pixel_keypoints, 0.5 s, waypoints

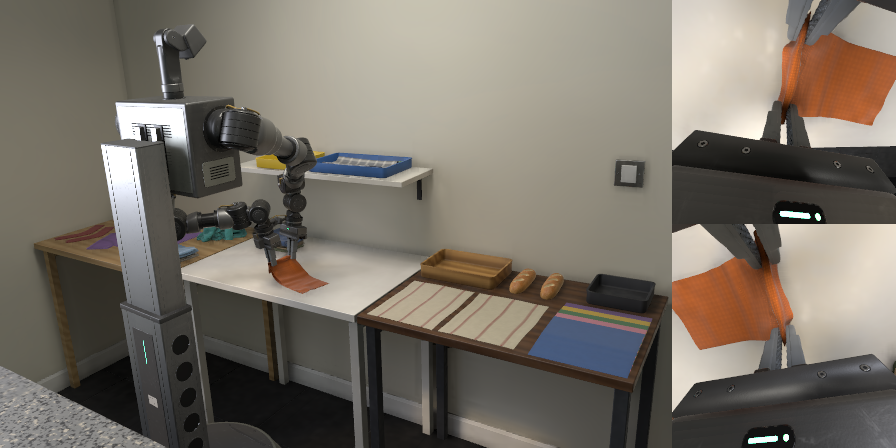R -169 120 2327, -6 98 20, -67 -19 72, 8. L -238 142 2268, 17 90 40, 67 19 -72, 9. Base. Camera 1645, -6 -96 -29

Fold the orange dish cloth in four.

R460487492458532499456530496 L428496502435539506434538503 B500500500
